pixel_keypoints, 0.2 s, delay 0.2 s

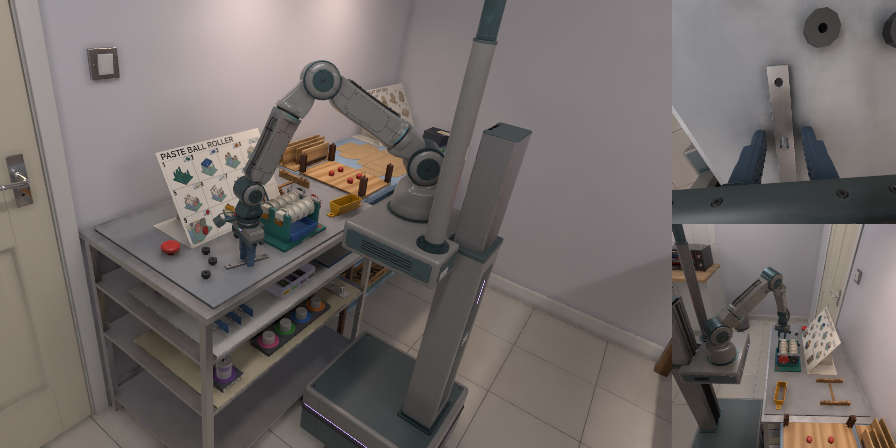R -264 103 1372, -12 87 48, -60 -45 67, 34. Base. Camera 804, 12 -87 -48

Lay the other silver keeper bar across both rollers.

R412498500413553509410548492 B500500500
